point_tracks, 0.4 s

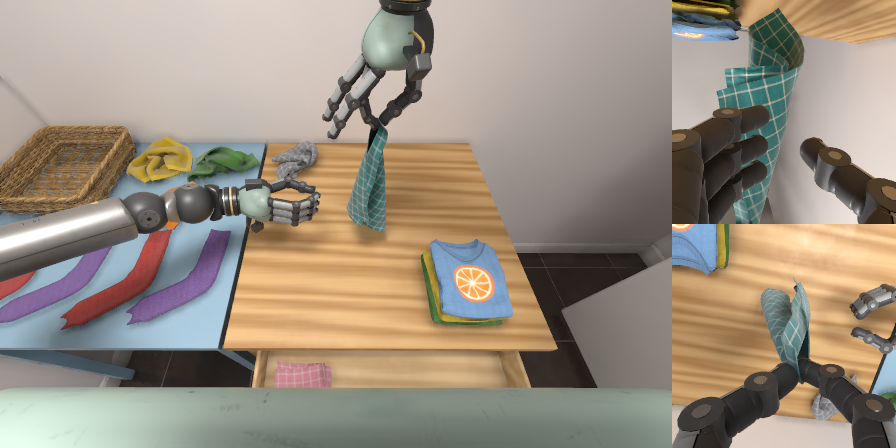R 79 -171 440, 0 58 82, -98 17 -13, 0, tips 0 0 139, 23 90 139, 0 15 148, -23 89 139. L -57 -60 601, 96 -9 28, -24 -78 57, 22, tips 0 21 145, 23 -19 147, 0 -19 147, -23 -19 146. Base. Head 0 54. Camera 1445, 0 -58 -82
0: (398.5, 30.7, 0.342)
1: (390.0, 115.9, 0.441)
2: (378.1, 117.4, 0.439)
3: (0.000, 0.000, 0.139)
4: (0.023, 0.090, 0.139)
5: (0.000, 0.015, 0.148)
6: (-0.023, 0.089, 0.139)
10: (251.9, 199.2, 0.567)
11: (307.0, 188.8, 0.613)
12: (310.6, 202.8, 0.589)
13: (0.000, 0.021, 0.145)
14: (0.023, -0.019, 0.147)
15: (0.000, -0.019, 0.147)
16: (-0.023, -0.019, 0.146)
base: (0.000, 0.000, 0.000)
head: (0.001, 0.950)

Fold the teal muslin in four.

0: (398.5, 30.7, 0.342)
1: (390.5, 117.1, 0.439)
2: (378.0, 116.4, 0.440)
3: (0.000, 0.002, 0.138)
5: (0.000, 0.010, 0.146)
10: (251.8, 204.9, 0.558)
11: (306.6, 191.9, 0.608)
12: (311.3, 206.0, 0.584)
15: (0.000, -0.020, 0.146)
head: (0.003, 0.950)
